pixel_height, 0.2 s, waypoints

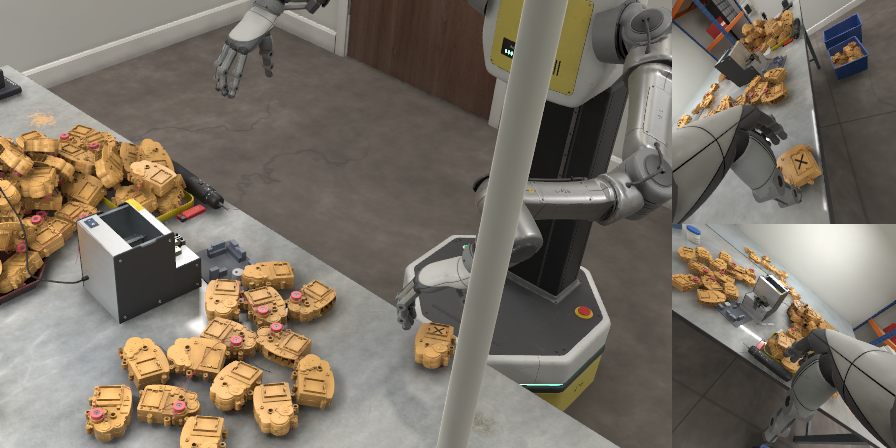R -115 906 1741, 0 100 0, -67 0 -74, 104, tips 9 -10 133, 25 112 135, 7 113 135, -11 113 131. L 246 1049 1190, 7 100 -5, 96 -8 -28, 76, tips 11 -5 134, 24 -97 135, 6 -97 135, -11 -98 131. Camera 1116, 4 59 81, 100 -7 0

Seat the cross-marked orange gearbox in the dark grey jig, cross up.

R250080209 L436323055t500500500i500500500m500500500r500501500
